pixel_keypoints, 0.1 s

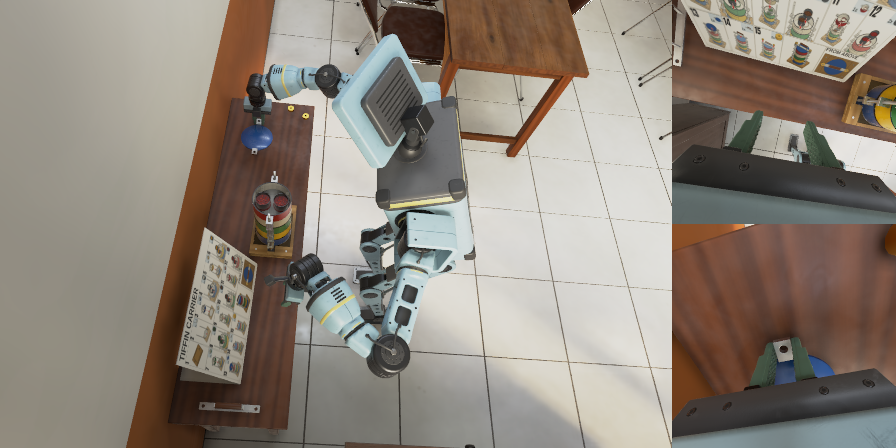R -330 -440 1989, -10 47 88, 99 9 6, 22. L -153 213 1424, -36 43 83, 4 -88 47, 57. Base. Camera 1586, 10 -47 -88

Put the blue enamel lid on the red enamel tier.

R421314497421344497424344496 L461582500451584500448620500 B500500500
